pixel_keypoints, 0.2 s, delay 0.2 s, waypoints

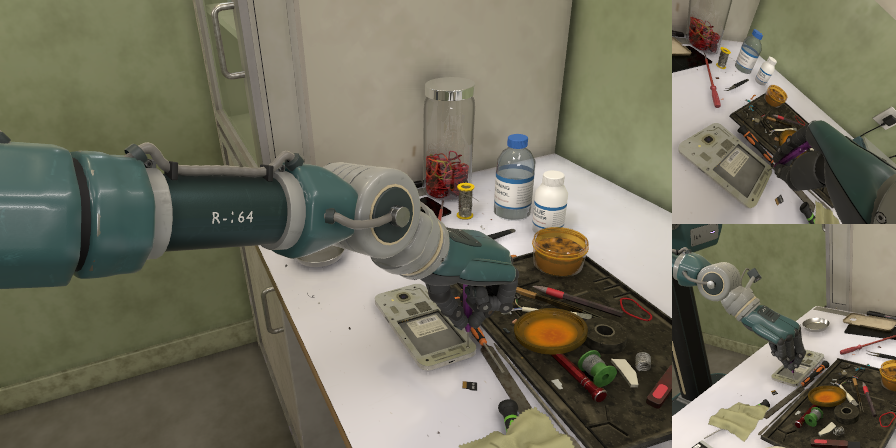R 136 97 604, 17 81 56, 86 -40 31, 0, tips 15 41 124, 24 56 126, 6 53 125, -10 41 62, -21 40 56. Camera 447, -8 -87 -49

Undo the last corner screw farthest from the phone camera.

R631507493623652491634631505t500503499i499494499m500501500r500499500l500500500
